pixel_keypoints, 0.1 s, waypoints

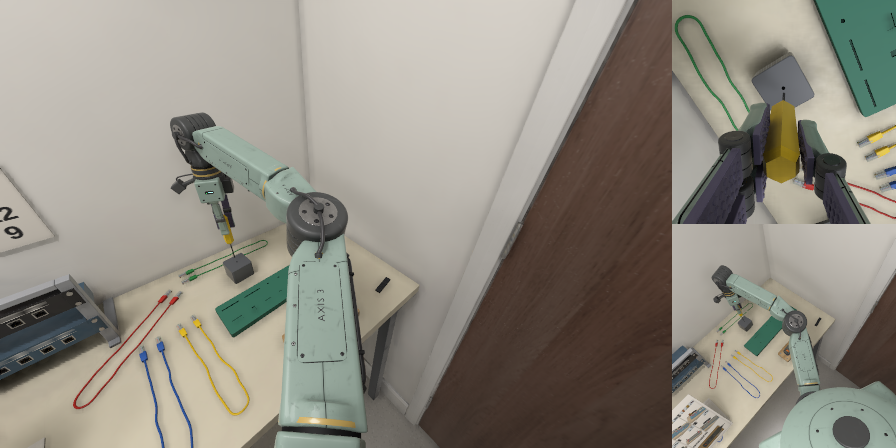R -302 4 669, 0 82 57, 27 55 -79, 20. Base. Camera 567, 0 -82 -57

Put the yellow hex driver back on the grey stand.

R378446511390503497390509522 B500500499
